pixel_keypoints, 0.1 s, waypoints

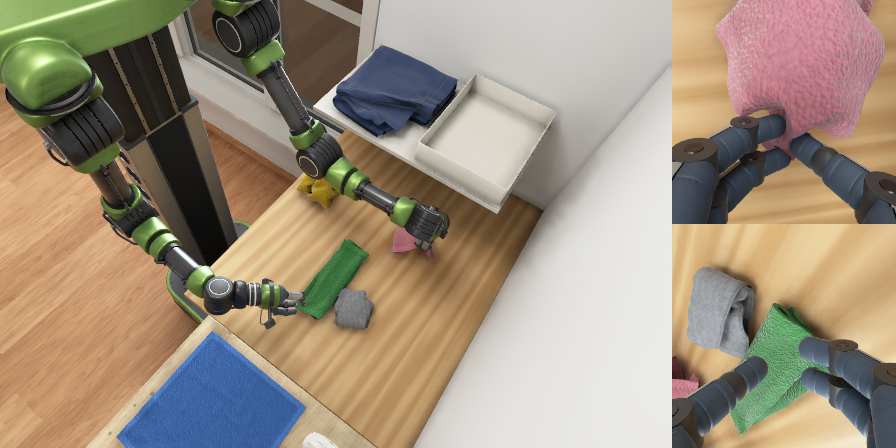R -110 230 1204, 56 35 75, -81 40 43, 21, tips 0 -20 146, 12 18 146, -12 19 146. L 280 60 1308, 2 47 88, 75 -59 30, 0, tips 0 12 145, 12 -7 147, -12 -2 146. Base. Camera 1241, 5 -52 -85

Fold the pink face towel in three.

R432606499467615499454624501t500499500i500500500m500500500 L597499487t500469482i500525487m500522487 B500500500
